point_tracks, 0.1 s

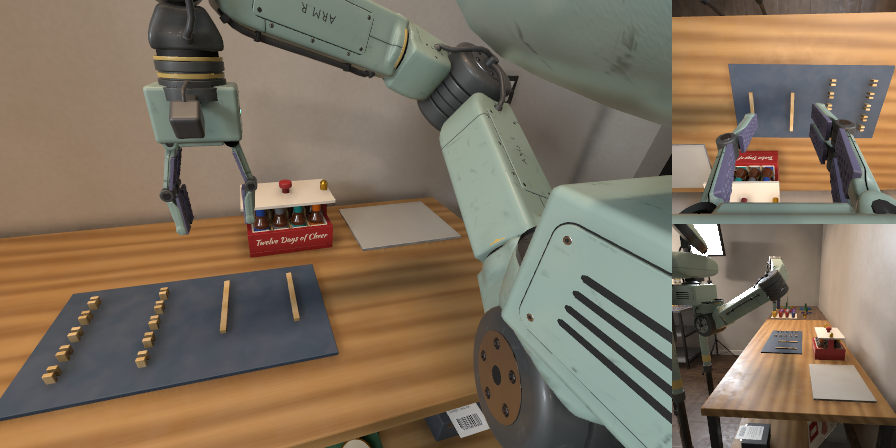R -150 -15 386, -3 87 49, -97 10 -23, 64. Base. Camera 418, 3 -87 -50
0: (197.9, 110.9, 0.327)
1: (250.5, 208.2, 0.396)
2: (179.6, 214.1, 0.376)
base: (0.000, 0.000, 0.000)

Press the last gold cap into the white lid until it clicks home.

done
